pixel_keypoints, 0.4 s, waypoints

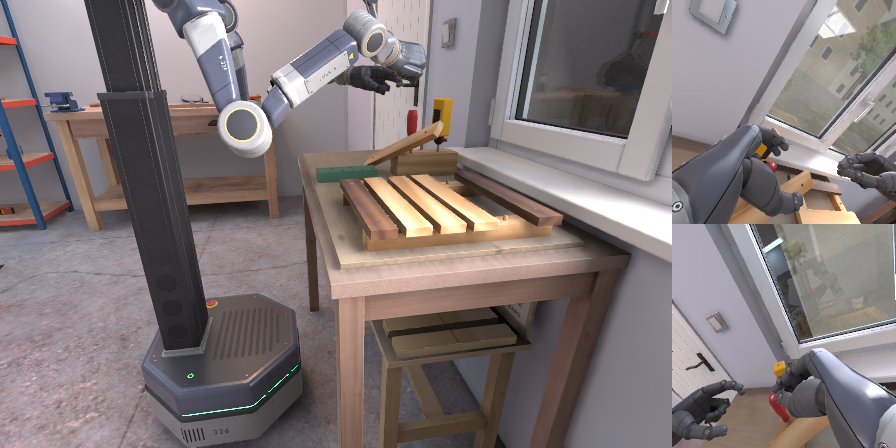R 170 -387 903, 2 9 100, 99 -14 -1, 0, tips 15 45 123, 24 51 125, 5 50 124, -10 41 58, -21 39 53. L 145 -411 1032, 33 63 -71, -94 22 -25, 62, tips 15 -9 125, 24 -86 125, 6 -86 125, -10 -40 66, -21 -39 59. Base. Camera 1065, -2 -92 -39

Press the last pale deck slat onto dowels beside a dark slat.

R574231499561273500569272500t500500499i500499500m501500500r499501501l499502501 L534280462543313471568306486t500502500i500499500m500499500r500500500l500500500
